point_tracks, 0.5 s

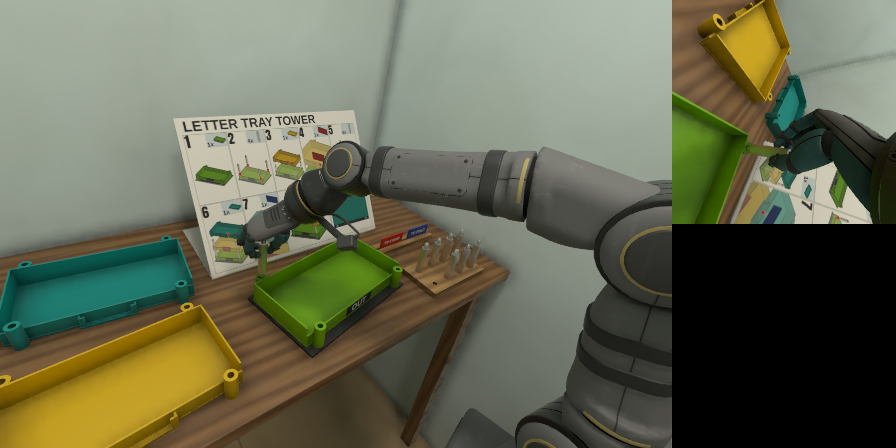R -120 43 565, -24 50 83, -94 9 -33, 8, tips 12 29 105, 19 50 104, 3 49 103. Camera 450, 12 -85 -51
0: (268.7, 210.8, 0.465)
1: (271.3, 248.1, 0.570)
2: (254.1, 250.2, 0.560)
3: (0.012, 0.029, 0.105)
4: (0.019, 0.050, 0.104)
5: (0.003, 0.049, 0.103)

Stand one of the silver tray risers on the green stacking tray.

0: (268.4, 218.3, 0.471)
1: (268.6, 254.2, 0.574)
2: (256.6, 255.7, 0.568)
3: (0.013, 0.037, 0.103)
4: (0.018, 0.047, 0.103)
5: (0.003, 0.046, 0.101)
